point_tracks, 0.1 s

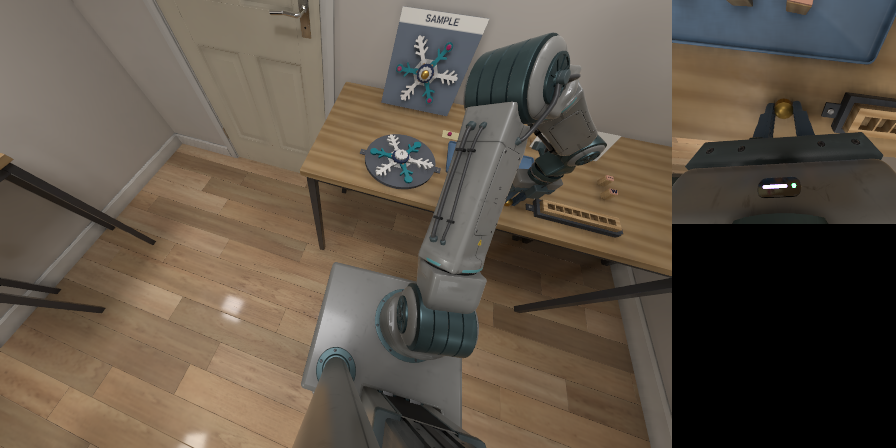R 542 -73 702, 1 46 89, 99 9 -5, 25. Base. Head 14 63. Camera 1407, 0 -45 -89
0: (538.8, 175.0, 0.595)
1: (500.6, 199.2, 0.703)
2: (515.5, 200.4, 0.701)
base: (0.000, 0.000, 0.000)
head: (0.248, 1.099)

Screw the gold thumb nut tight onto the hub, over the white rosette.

0: (542.5, 172.0, 0.585)
1: (507.3, 197.4, 0.692)
2: (514.0, 197.9, 0.691)
